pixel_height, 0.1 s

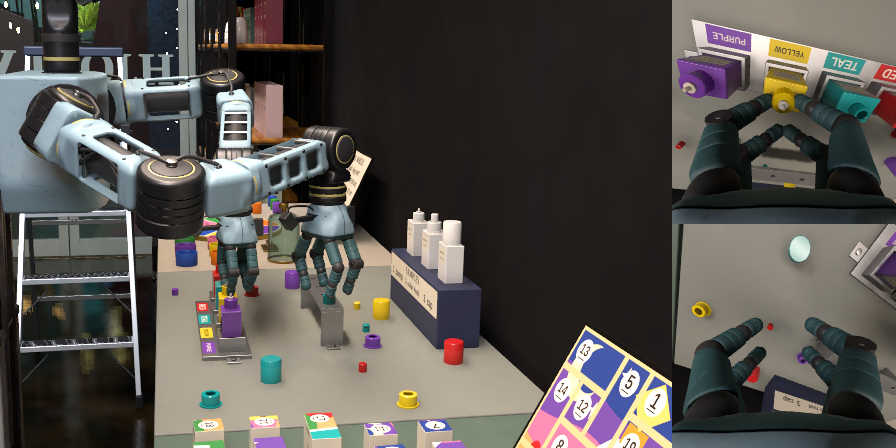R -8 373 1421, 0 100 0, -65 0 76, 42, tips 19 -29 131, 19 29 131, -19 29 131, -19 -29 131. L -172 429 1611, 2 100 0, -36 1 93, 17, tips 19 16 130, 19 -17 131, -19 -7 127, -19 6 127. Base. Camera 523, 0 19 98, 100 -2 0

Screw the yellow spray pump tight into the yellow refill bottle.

R326283150500500500501t500500500i500500500m500500500r500500500 L237285094500492500501t500502500i500498500m500498500r500501500 B500500500
